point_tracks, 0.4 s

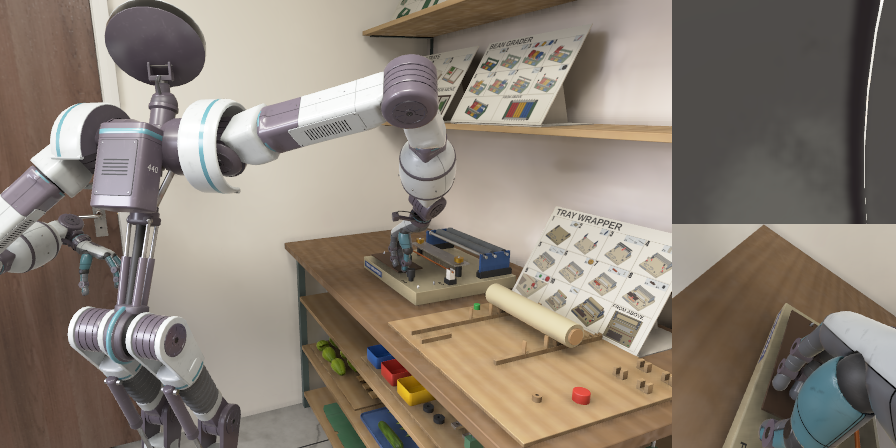R 212 126 1526, 2 97 24, -28 -22 93, 35, tips 28 31 153, 34 87 154, 8 87 154. L -761 203 1564, 19 96 -20, -98 20 7, 93, tips 21 -1 153, 30 -115 154, 6 -115 154. Base. Camera 1397, -2 -97 -24
0: (402.3, 225.9, 1.498)
1: (405.5, 265.2, 1.500)
2: (398.3, 260.0, 1.552)
3: (0.028, 0.031, 0.153)
4: (0.034, 0.087, 0.154)
5: (0.008, 0.087, 0.154)
10: (97.9, 249.6, 1.589)
11: (84.8, 288.8, 1.568)
12: (117.5, 282.0, 1.560)
13: (0.021, -0.001, 0.153)
14: (0.030, -0.115, 0.154)
15: (0.006, -0.115, 0.154)
base: (0.000, 0.000, 0.000)

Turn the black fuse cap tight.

0: (411.8, 227.3, 1.484)
1: (415.2, 266.9, 1.486)
2: (407.5, 261.6, 1.538)
3: (0.018, 0.030, 0.152)
4: (0.033, 0.087, 0.155)
10: (98.1, 249.5, 1.589)
11: (84.9, 288.8, 1.568)
12: (117.6, 282.0, 1.560)
13: (0.022, -0.002, 0.153)
